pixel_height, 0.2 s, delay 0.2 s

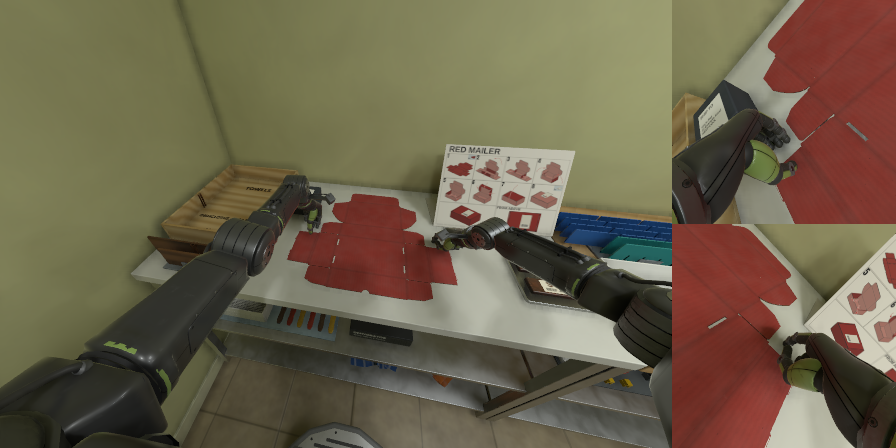R 360 572 498, -1 100 -1, 1 1 100, 0, tips 33 78 94, 28 110 121, 5 41 64, -10 37 59, -22 37 54. L -85 560 619, -7 98 -19, -31 -21 -93, 29, tips 15 -25 125, 21 -69 126, 4 -70 126, -12 -70 122, -28 -72 109. Base. Camera 580, 0 66 75, 100 0 0

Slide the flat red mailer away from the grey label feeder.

R444260004500500500500t500500501i500500500m500500500r500500500l500500500 L310232016499500500501t500500500i500498500m500500500l500500500 B500500500
